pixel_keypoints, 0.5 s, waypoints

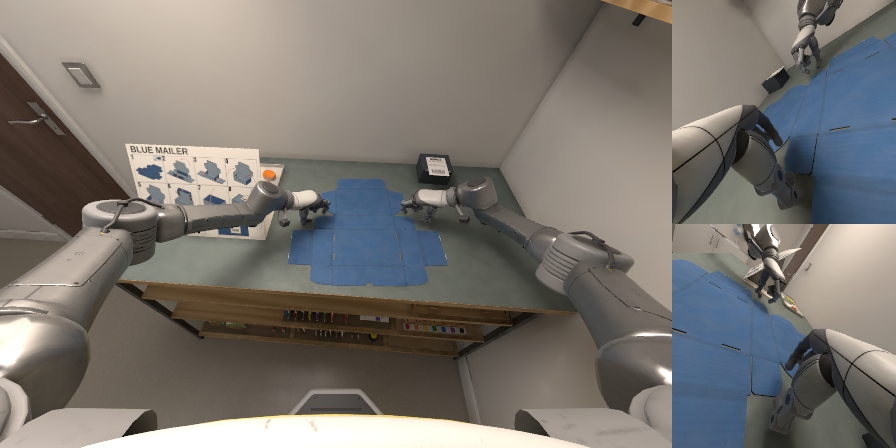R 275 -26 896, -23 53 82, -88 -48 7, 28, tips 15 20 123, 16 81 124, 7 47 80, -11 44 71. L -67 -25 894, 20 51 84, -81 56 -14, 28, tips 15 -20 122, 16 -81 123, 7 -47 80, -11 -44 71. Base. Head 0 50. Camera 700, 0 -63 -77

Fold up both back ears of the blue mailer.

R589463522579498519565489517t500500500i500500500m500500500r500499499 L472466520475500518487490516t500500501i500500500m500500500r500500499 B500500500
